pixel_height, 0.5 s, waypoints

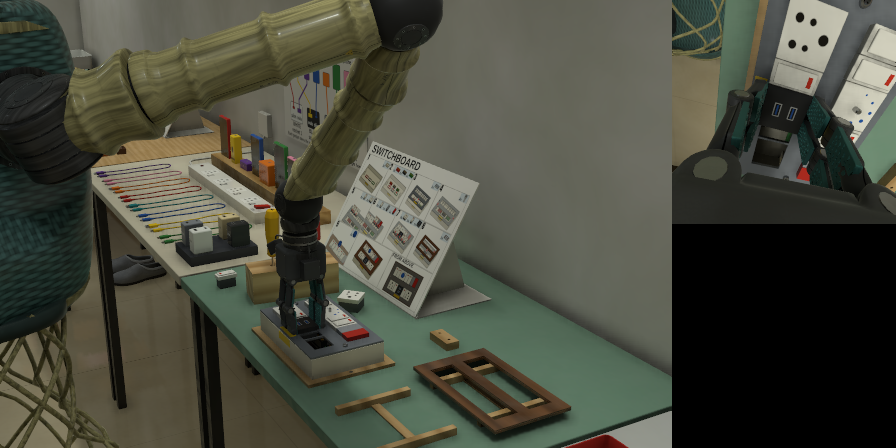R -75 720 1564, 0 100 0, 89 0 45, 44. Base. Camera 789, -1 32 95, 100 2 0

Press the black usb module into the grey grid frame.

R302318068500500500490 B500500500
